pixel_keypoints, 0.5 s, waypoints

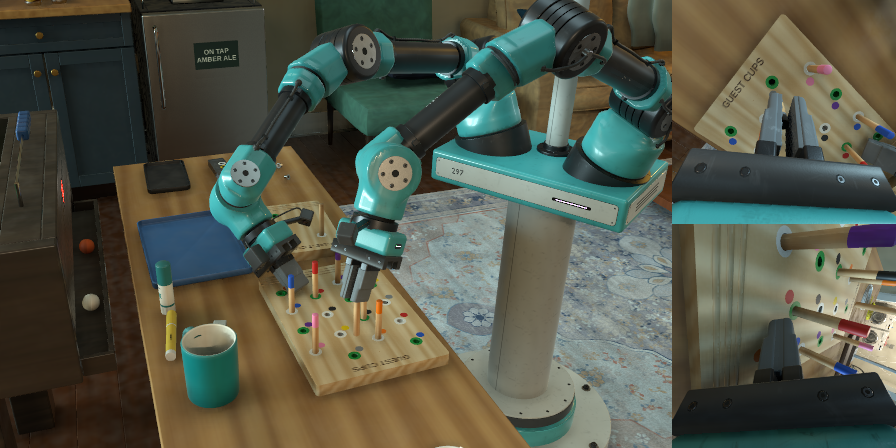R -70 105 1280, 60 79 -14, 50 -50 -71, 0. L 30 102 1095, -26 96 12, -80 -28 54, 9. Camera 709, 0 -89 -45

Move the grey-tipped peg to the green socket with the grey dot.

R420510501456595503463586500 L538511486511622483521629487
